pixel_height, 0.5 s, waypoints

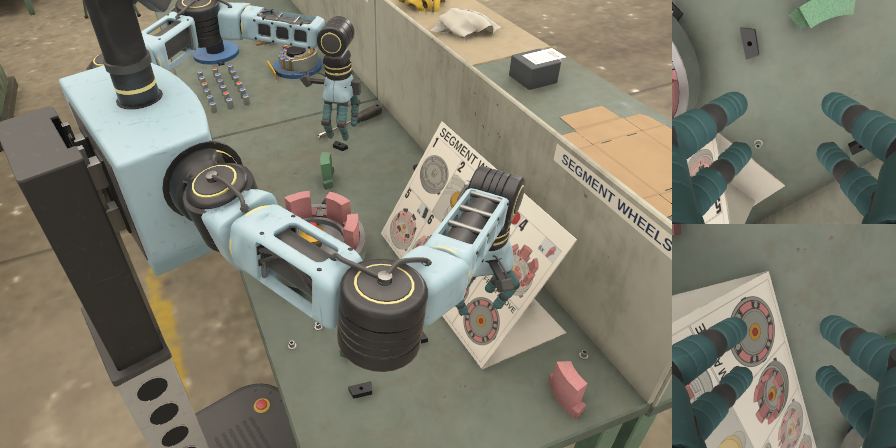R 186 737 648, -2 100 1, -99 -2 -17, 43, tips 18 -30 131, 19 30 131, -19 30 131, -19 -30 131. L -35 715 1177, 0 100 0, 34 0 94, 44, tips 19 30 131, 19 -30 131, -19 -30 131, -19 31 131. Base. Camera 919, -5 65 76, 100 7 0

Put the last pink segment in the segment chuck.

R572352127499488497501t500500500i500500500m500500500r500500500 L341126204500500500501t500500500i500500500m500499500r500500500
